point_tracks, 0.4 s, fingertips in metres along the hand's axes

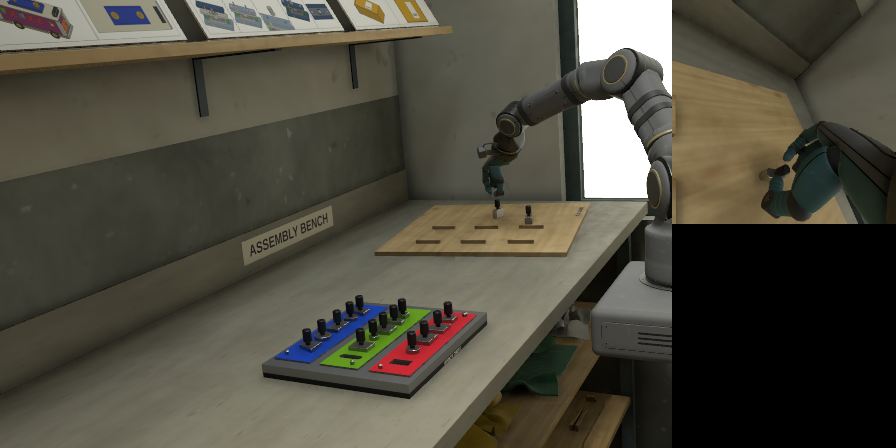R 372 -65 1866, 9 97 22, -21 -20 96, 13, tips 14 22 90, 14 57 91, 6 37 62. Base. Camera 433, -10 -97 -21
0: (490.5, 144.7, 1.839)
1: (495.8, 196.5, 1.850)
2: (490.3, 194.1, 1.882)
3 thumb: (0.014, 0.022, 0.090)
4 index: (0.014, 0.057, 0.091)
5 middle: (0.006, 0.037, 0.062)
base: (0.000, 0.000, 0.000)

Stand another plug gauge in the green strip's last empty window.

0: (494.9, 142.9, 1.867)
1: (499.9, 194.0, 1.879)
2: (495.0, 191.6, 1.911)
3 thumb: (0.014, 0.021, 0.090)
